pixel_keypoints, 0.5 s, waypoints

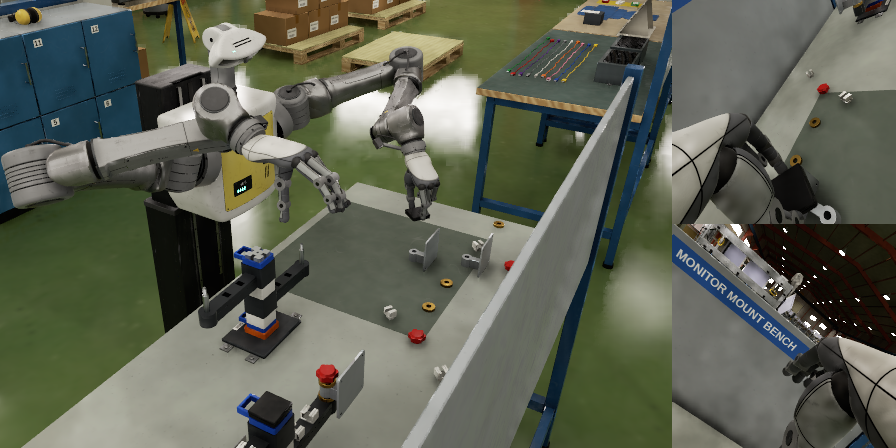R -39 -27 1062, 34 92 20, 77 -15 -61, 104, tips 9 -10 133, 25 112 135, 6 113 135, -11 113 131. L 213 -36 1651, 0 87 49, -41 -45 80, 29, tips 13 -19 134, 16 -79 135, 7 -48 67, -11 -46 60. Base. Camera 940, 1 -87 -50

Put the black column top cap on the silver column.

R450375499449485500504466499t500500500i500500500m500500500r500500500 L537418406534482408535492412t500478495i503522495m500500500r500500500 B500500500
